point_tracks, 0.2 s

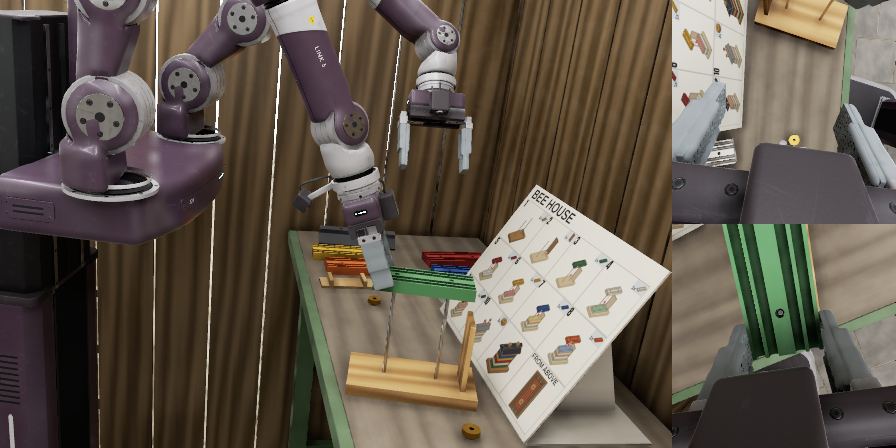R 69 70 1002, 29 92 26, -10 30 -95, 57. L 167 -104 1164, -6 98 -21, -100 -7 -6, 94. Base. Camera 555, 9 -95 -31
0: (359.2, 194.3, 0.972)
1: (382.7, 261.1, 1.039)
2: (381.0, 280.2, 0.966)
10: (434.5, 96.4, 1.190)
11: (399.6, 159.4, 1.161)
12: (465.3, 164.6, 1.167)
base: (0.000, 0.000, 0.000)

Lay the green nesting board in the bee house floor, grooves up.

0: (356.7, 216.8, 0.982)
1: (380.1, 282.7, 1.045)
2: (378.4, 300.4, 0.981)
10: (434.5, 96.4, 1.190)
11: (399.5, 159.3, 1.161)
12: (465.3, 164.5, 1.167)
